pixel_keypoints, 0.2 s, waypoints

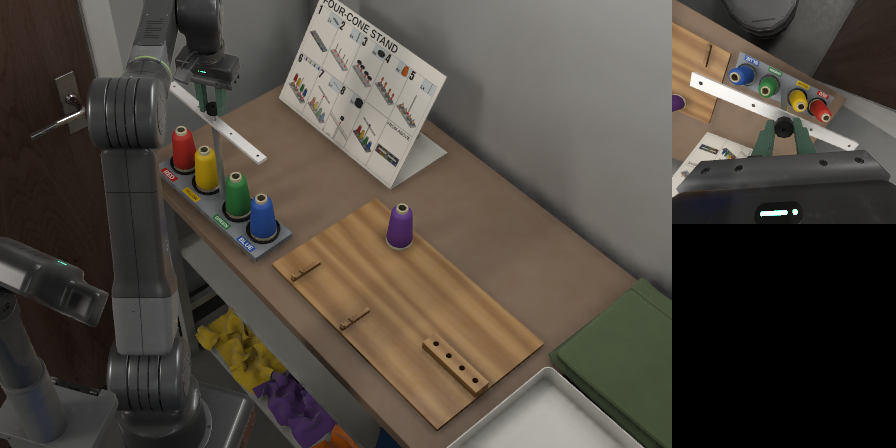R -239 -227 1758, -2 65 76, -95 -24 18, 26. Base. Camera 1469, 1 -65 -76

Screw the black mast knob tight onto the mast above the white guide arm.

R371255503386331503368324503 B500500500
